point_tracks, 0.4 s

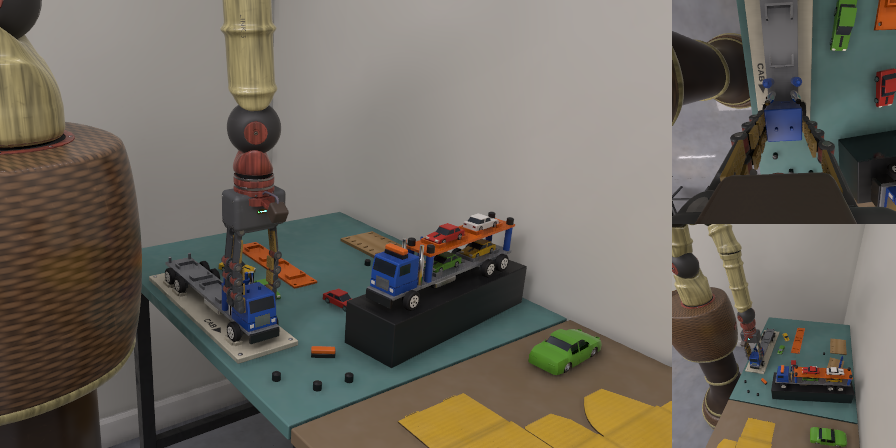R -137 114 1117, -4 94 33, 81 -16 56, 53. Base. Camera 573, 4 -94 -33
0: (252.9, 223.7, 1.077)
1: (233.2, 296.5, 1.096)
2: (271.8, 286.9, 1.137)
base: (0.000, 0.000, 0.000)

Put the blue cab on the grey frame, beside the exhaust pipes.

0: (253.2, 223.8, 1.077)
1: (230.7, 297.4, 1.094)
2: (274.6, 286.4, 1.140)
